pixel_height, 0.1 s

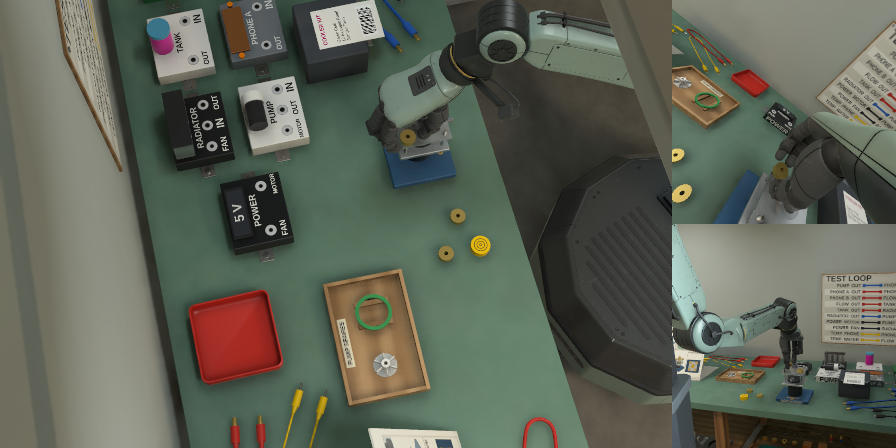R 127 1454 696, 0 100 0, -97 0 -24, 31, tips 19 31 149, 31 81 150, 8 81 150, -13 48 80. Base. Camera 1591, 1 94 35, 100 -1 0

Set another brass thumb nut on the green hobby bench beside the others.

R408134137500500500499t500501500i500498500m500499500r500500500
